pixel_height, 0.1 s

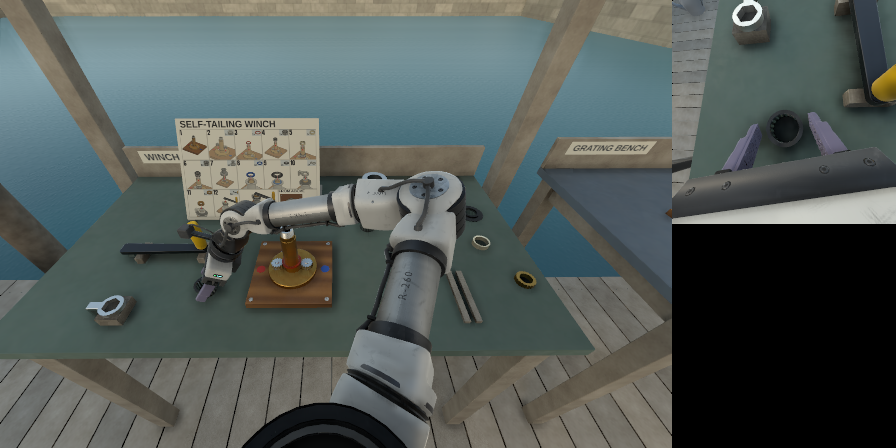R -316 544 381, -56 82 -12, -21 0 98, 66. Base. Camera 571, 0 68 74, 100 0 0

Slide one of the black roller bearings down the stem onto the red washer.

R204283025500500500500
